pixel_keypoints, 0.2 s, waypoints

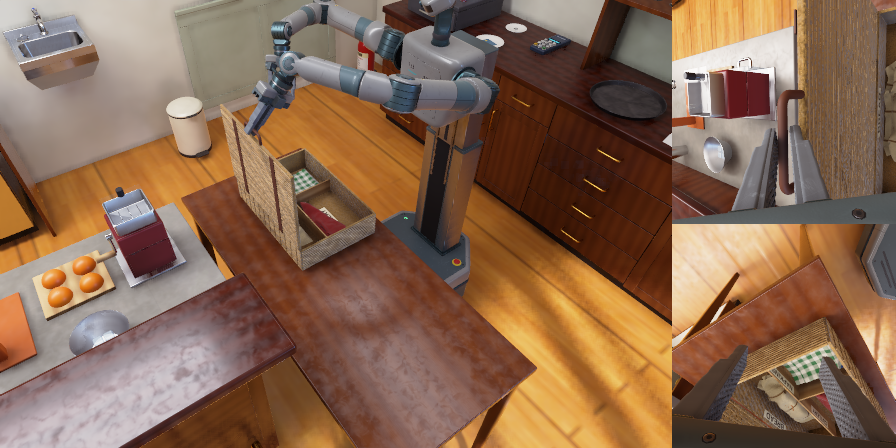R -228 -541 2091, -3 93 38, 99 7 -10, 79. L -276 -304 1604, -57 70 42, 59 0 80, 14. Base. Camera 1403, -1 -70 -71

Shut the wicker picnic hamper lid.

R445264500 L442312508425356505420355510 B500500500
